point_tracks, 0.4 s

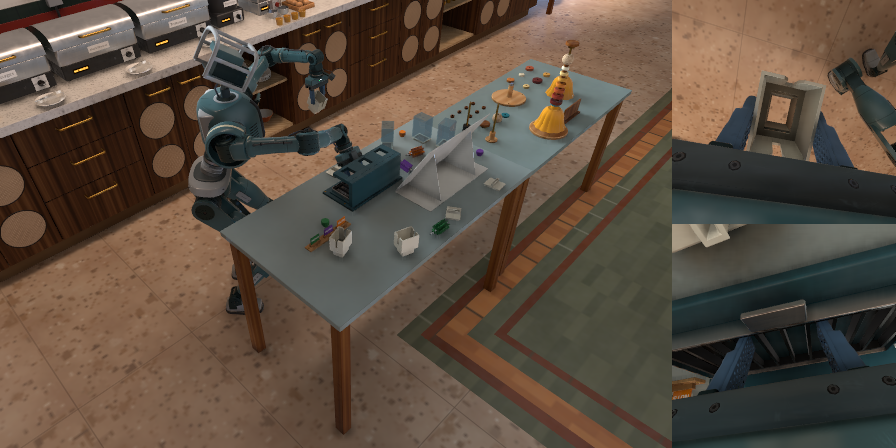R 92 -208 2256, 38 88 27, 72 -47 52, 68. L -88 -600 2486, 3 76 65, -68 49 -55, 55. Base. Camera 1362, -2 -75 -66
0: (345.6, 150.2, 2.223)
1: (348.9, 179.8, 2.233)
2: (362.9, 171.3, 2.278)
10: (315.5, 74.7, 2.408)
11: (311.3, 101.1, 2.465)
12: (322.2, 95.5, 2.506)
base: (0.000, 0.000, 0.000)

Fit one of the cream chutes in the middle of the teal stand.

0: (344.0, 146.5, 2.218)
1: (347.3, 176.2, 2.228)
2: (361.4, 167.7, 2.273)
10: (317.0, 75.6, 2.391)
11: (313.2, 102.1, 2.449)
12: (323.5, 96.7, 2.488)
